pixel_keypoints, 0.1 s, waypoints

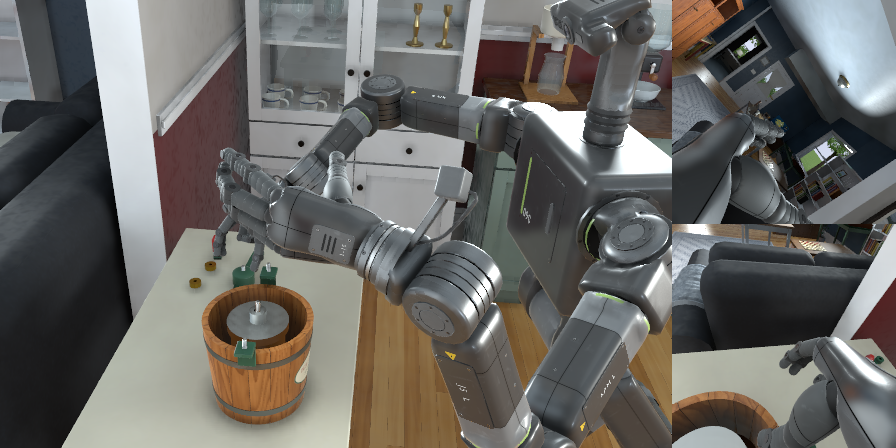R -194 65 1287, -28 95 13, -81 -30 49, 74, tips 15 2 124, 24 91 125, 6 91 125, -10 40 66, -22 39 59. L -53 -65 679, -33 -61 72, 93 -5 37, 96, tips 15 12 123, 21 -106 124, 4 -106 125, -13 -107 122, -28 -104 102. Base. Camera 964, 4 -87 -50

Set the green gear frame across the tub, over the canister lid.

R418427606419515609389497601t500500500i500500500m500500500r500500500l501500499 L485512500501403500395406500 B500499500
